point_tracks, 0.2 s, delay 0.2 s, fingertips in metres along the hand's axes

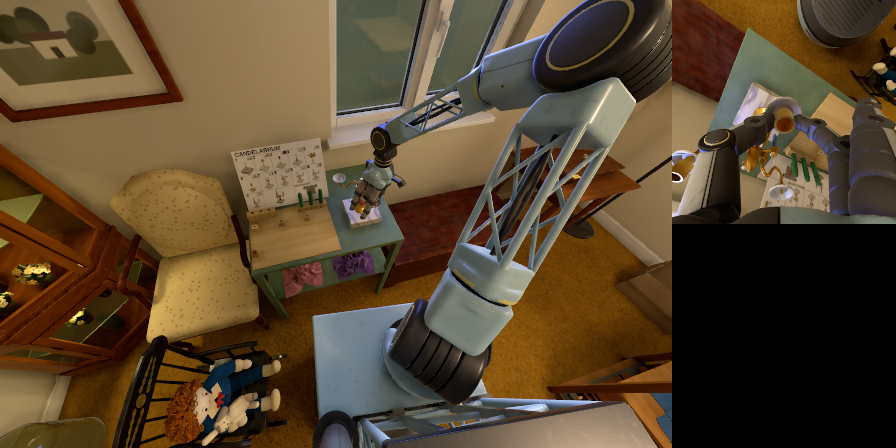R 157 -105 954, -1 60 80, -72 55 -42, 20, tips 0 -22 175, 30 103 174, 0 21 177, -30 98 175. Base. Head -7 54. Camera 1740, 0 -58 -81
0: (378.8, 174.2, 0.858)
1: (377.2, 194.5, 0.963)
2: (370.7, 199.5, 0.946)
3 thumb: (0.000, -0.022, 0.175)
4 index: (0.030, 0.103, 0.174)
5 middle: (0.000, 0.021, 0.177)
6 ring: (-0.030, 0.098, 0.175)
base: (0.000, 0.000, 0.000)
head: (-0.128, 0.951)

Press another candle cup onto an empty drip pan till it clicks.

0: (378.9, 174.1, 0.858)
1: (376.8, 194.8, 0.961)
2: (371.1, 199.1, 0.947)
3 thumb: (0.000, -0.024, 0.175)
4 index: (0.030, 0.102, 0.173)
5 middle: (0.000, 0.021, 0.178)
